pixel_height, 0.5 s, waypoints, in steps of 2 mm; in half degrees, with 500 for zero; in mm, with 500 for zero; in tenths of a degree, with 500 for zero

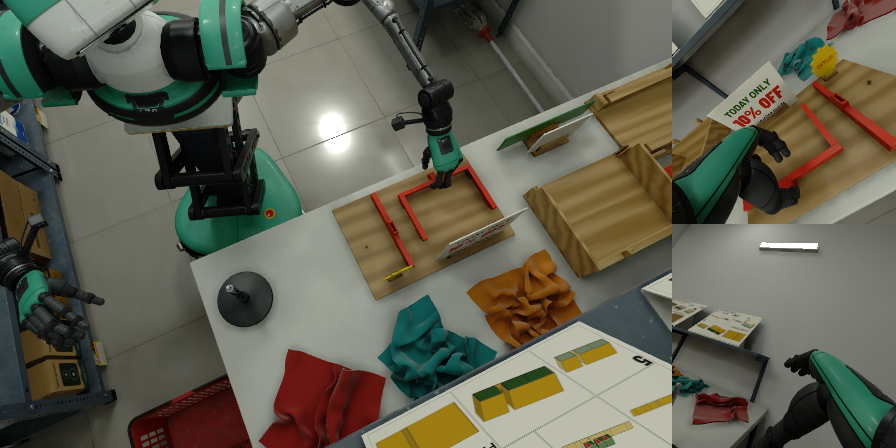R -468 747 82, 78 52 -35, 31 -80 -52, 96, tips 15 -12 123, 21 106 124, 4 106 125, -13 107 122, -28 104 102. L 249 913 458, -2 100 0, -42 -1 91, 41, tips 15 -19 125, 24 -75 125, 6 -75 125, -10 -40 66, -21 -39 60. Base. Camera 1791, 0 94 33, 100 0 0

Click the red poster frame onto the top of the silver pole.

R089313522t500500500i500500500m500500500r500500500 L429176434500499499499t501500500m500500500r500500500l500500500 B500500500
